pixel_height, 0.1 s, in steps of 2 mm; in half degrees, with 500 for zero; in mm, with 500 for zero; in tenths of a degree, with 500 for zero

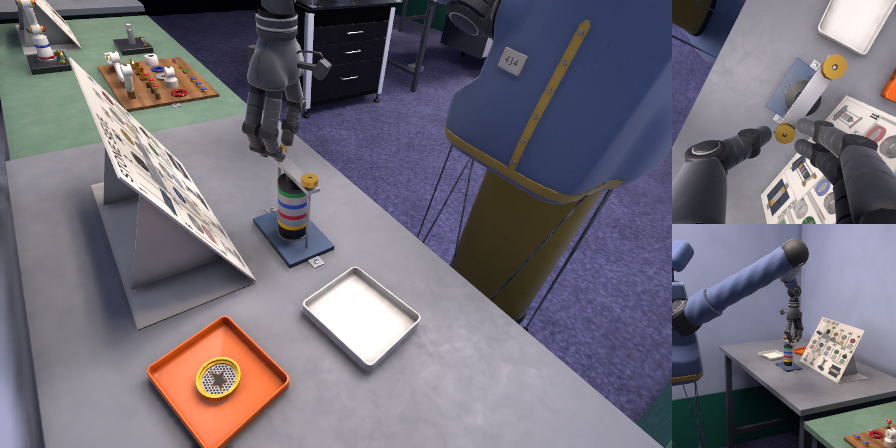R -71 344 617, 1 100 0, -41 1 -91, 30, tips 0 -27 176, 15 24 177, -15 25 178. Base. Camera 1347, 5 65 76, 100 -8 0

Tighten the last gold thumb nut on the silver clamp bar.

R278140502499453500501t500499500i500501500m500500500 B500500500
